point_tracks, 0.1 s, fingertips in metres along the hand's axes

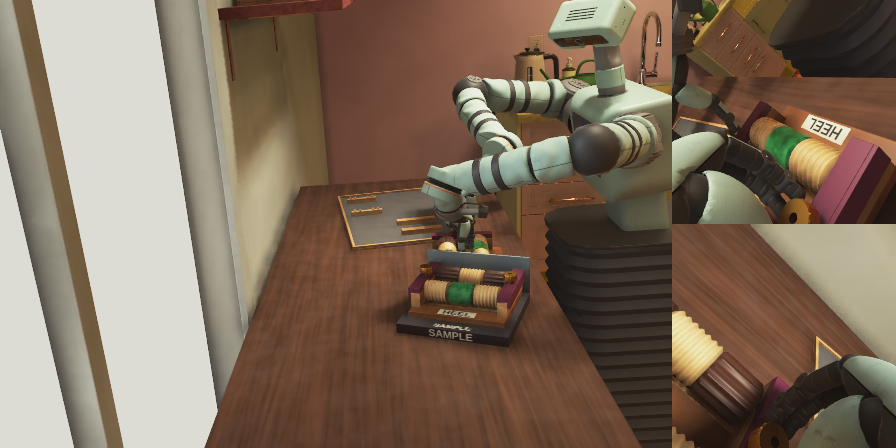R 298 5 1687, 8 95 32, -97 0 23, 23, tips 11 21 104, 20 56 105, 6 56 105. L 277 59 1531, 9 94 32, -38 33 -86, 23, tips 14 -20 105, 21 -55 106, 5 -55 105. Base. Camera 625, -8 -95 -31
0: (459.1, 176.5, 1.649)
1: (469.5, 225.2, 1.682)
2: (451.2, 225.3, 1.692)
3 thumb: (0.011, 0.021, 0.104)
4 index: (0.020, 0.056, 0.105)
5 middle: (0.006, 0.056, 0.105)
10: (461.7, 197.1, 1.493)
11: (461.2, 253.9, 1.512)
12: (465.6, 246.8, 1.549)
13 thumb: (0.014, -0.020, 0.105)
14 index: (0.021, -0.055, 0.106)
15 middle: (0.005, -0.055, 0.105)
base: (0.000, 0.000, 0.000)

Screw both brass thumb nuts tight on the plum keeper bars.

0: (458.8, 176.2, 1.650)
1: (470.3, 225.0, 1.682)
2: (450.2, 225.0, 1.693)
3 thumb: (0.012, 0.019, 0.104)
4 index: (0.020, 0.060, 0.105)
5 middle: (0.006, 0.060, 0.105)
10: (462.0, 196.4, 1.494)
11: (461.1, 253.6, 1.511)
12: (466.2, 245.9, 1.552)
13 thumb: (0.014, -0.017, 0.105)
14 index: (0.021, -0.059, 0.106)
15 middle: (0.005, -0.059, 0.106)
